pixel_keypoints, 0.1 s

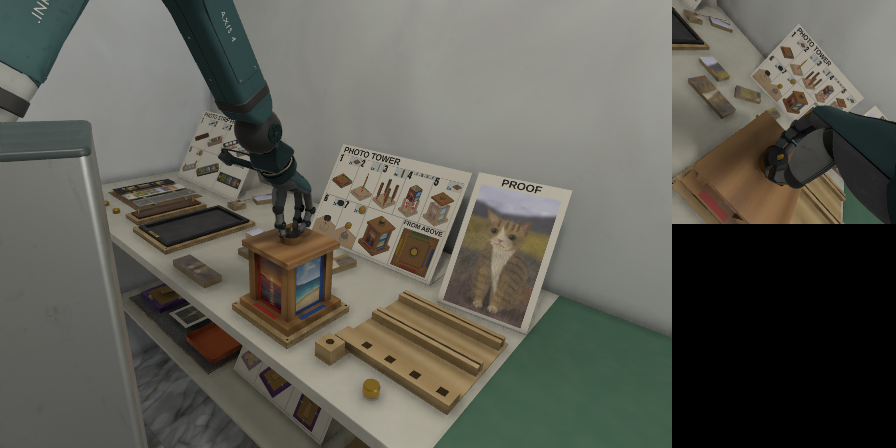R -91 7 845, -8 93 36, 56 -26 79, 30, tips 15 22 124, 21 67 125, 4 67 125. Base. Camera 535, 5 -92 -39

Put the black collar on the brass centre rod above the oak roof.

R457418501444511494464498507t500492500i500510500m500511500
